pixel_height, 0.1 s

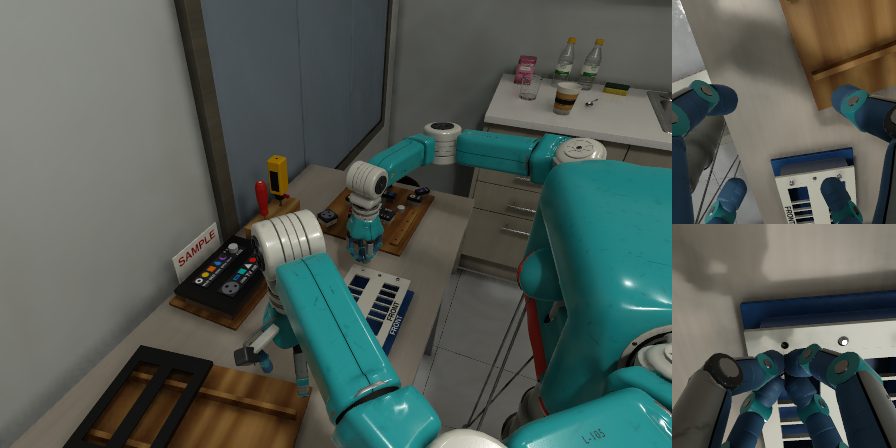R 65 662 778, 0 100 1, 27 1 -96, 5, tips 0 -8 124, 10 0 123, 0 10 123, -9 0 123. L -53 510 370, 1 100 0, -99 1 -16, 76, tips 0 45 123, 44 0 123, 0 -45 123, -44 0 123. Base. Camera 757, 0 59 81, 100 0 0

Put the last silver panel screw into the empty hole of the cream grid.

R362257091500500500495t500505498i494500497m500494497r506500497 L299360247500500500501t500499500i500500500m500500500r500500500 B500500500
